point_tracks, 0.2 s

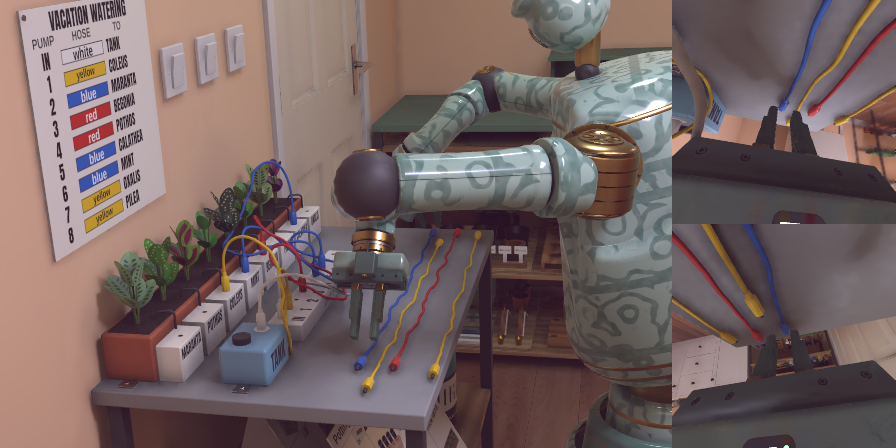R 196 -7 2005, 20 58 79, -97 -2 26, 19. L 43 163 1477, -11 93 -34, 97 2 -26, 19. Base. Camera 632, -6 -96 -29
0: (421.9, 183.9, 1.910)
1: (439.1, 219.5, 2.000)
2: (420.2, 219.2, 2.010)
10: (371.1, 255.8, 1.518)
11: (376.0, 330.8, 1.472)
12: (350.8, 329.6, 1.482)
base: (0.000, 0.000, 0.000)

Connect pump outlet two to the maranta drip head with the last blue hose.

0: (422.9, 185.1, 1.915)
1: (440.0, 220.2, 2.005)
2: (421.2, 219.9, 2.016)
10: (370.8, 258.3, 1.515)
11: (375.8, 333.6, 1.469)
12: (350.6, 332.4, 1.479)
